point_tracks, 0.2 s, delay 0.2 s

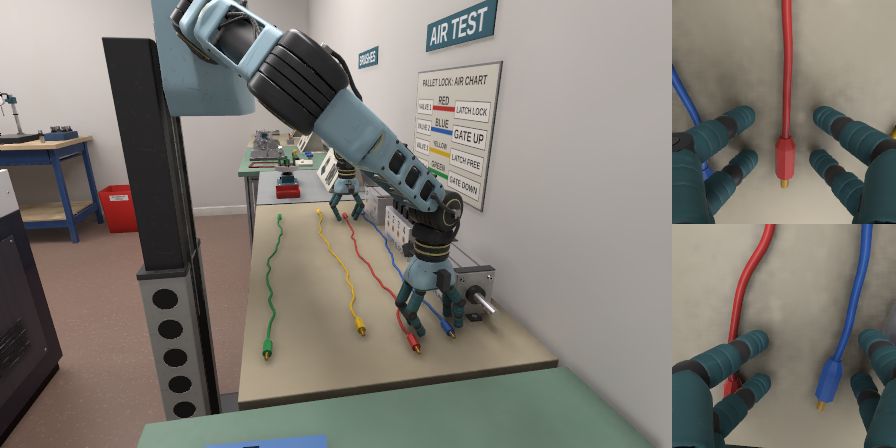R 165 181 691, 0 94 33, 95 -11 30, 62, tips 19 -18 131, 19 60 131, -19 60 131, -19 -18 131. L 36 -30 1288, 0 94 33, -99 5 -14, 40, tips 19 28 131, 19 -28 131, -19 -28 131, -19 28 131. Base. Camera 418, 0 -94 -33
0: (429.4, 261.6, 0.651)
1: (404.1, 324.5, 0.679)
2: (443.1, 316.4, 0.703)
3: (0.019, -0.018, 0.131)
4: (0.019, 0.060, 0.131)
5: (-0.019, 0.060, 0.131)
6: (-0.019, -0.018, 0.131)
10: (345.8, 180.2, 1.248)
11: (336.9, 214.6, 1.284)
12: (353.9, 213.9, 1.293)
13: (0.019, 0.028, 0.131)
14: (0.019, -0.028, 0.131)
15: (-0.019, -0.028, 0.131)
16: (-0.019, 0.028, 0.131)
base: (0.000, 0.000, 0.000)

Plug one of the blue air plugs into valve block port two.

0: (428.8, 262.7, 0.652)
1: (405.1, 325.2, 0.681)
2: (441.4, 317.6, 0.703)
3: (0.019, -0.013, 0.131)
4: (0.019, 0.055, 0.131)
5: (-0.019, 0.055, 0.131)
6: (-0.019, -0.013, 0.131)
10: (345.5, 181.1, 1.250)
11: (337.5, 215.5, 1.286)
12: (352.9, 214.7, 1.293)
13: (0.019, 0.023, 0.131)
14: (0.019, -0.023, 0.131)
15: (-0.019, -0.023, 0.131)
16: (-0.019, 0.023, 0.131)
